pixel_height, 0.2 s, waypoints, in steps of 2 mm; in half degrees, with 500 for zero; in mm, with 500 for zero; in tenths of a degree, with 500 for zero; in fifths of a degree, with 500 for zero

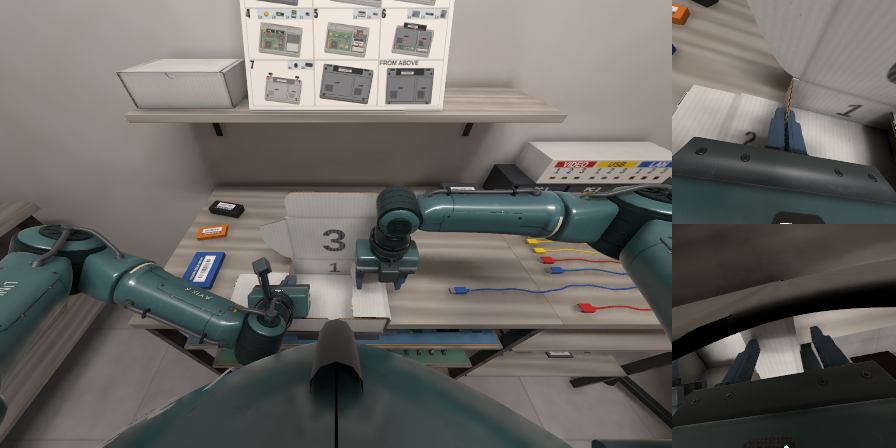R 92 435 254, 0 100 0, 100 0 -1, 72. L -108 472 282, 1 59 81, 100 -2 1, 2. Base. Head 0 45. Camera 1314, 0 71 71, 100 0 0

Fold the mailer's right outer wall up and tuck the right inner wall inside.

R375286431499500500491 L290281417500500500498 E500500
